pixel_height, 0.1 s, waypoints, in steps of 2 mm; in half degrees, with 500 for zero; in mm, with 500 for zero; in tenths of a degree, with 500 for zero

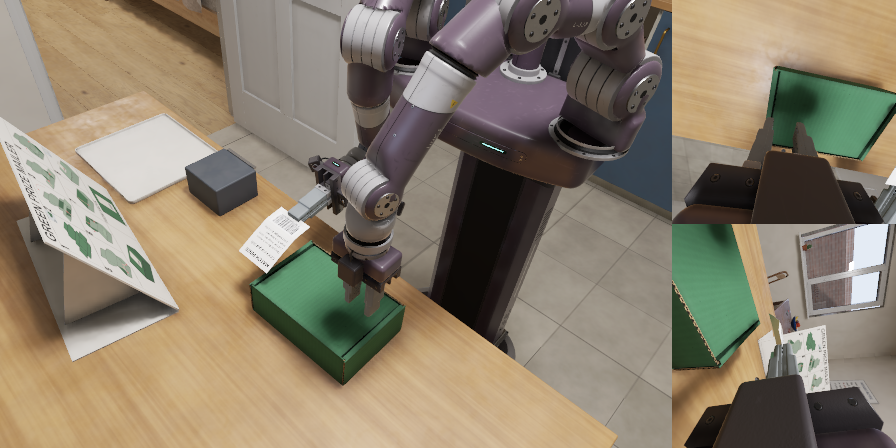R -50 649 719, -68 14 -72, -10 -99 -11, 0. L 62 658 534, 1 100 0, -74 1 67, 30. Base. Camera 1617, 2 68 73, 100 -3 0

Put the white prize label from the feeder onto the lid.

R326244479499503499499 L362298479 B500500500
